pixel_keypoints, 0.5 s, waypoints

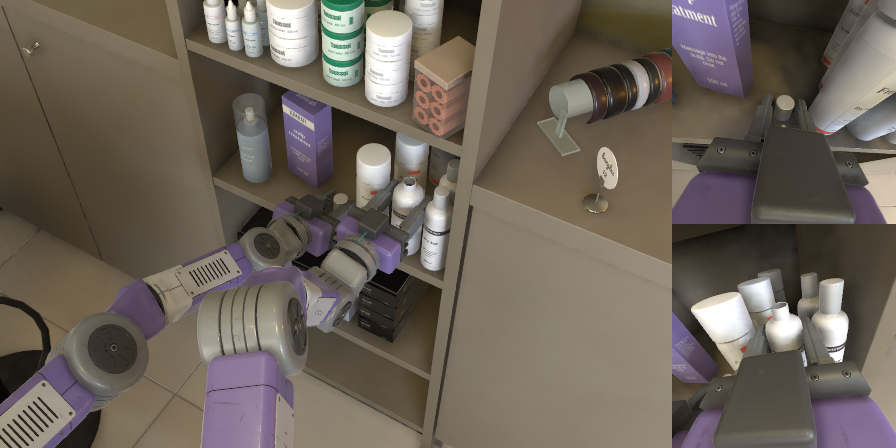R 109 -39 1236, 58 -64 51, 81 44 -38, 48. L 4 -32 1349, 54 -36 76, 82 43 -38, 32. Camera 1039, -2 -64 -77

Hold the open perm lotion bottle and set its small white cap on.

R524539496553449495586473498 L458507495509474497492460493
